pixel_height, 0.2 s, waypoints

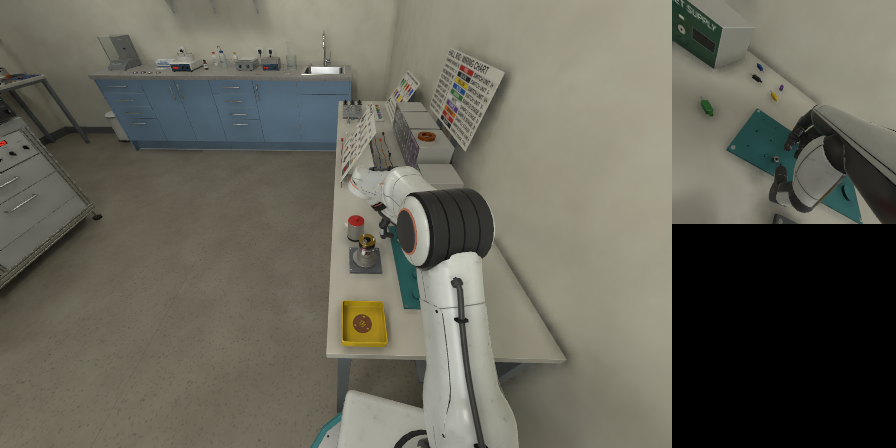R 229 650 622, 4 100 -1, 100 -4 -6, 17, tips 24 40 155, 25 94 156, 9 62 105, -14 57 94, -30 55 84. Camera 682, 0 68 73, 100 0 0

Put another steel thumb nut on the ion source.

R398239022502496499499t499500499i500500500m500500499r500499500l500500500
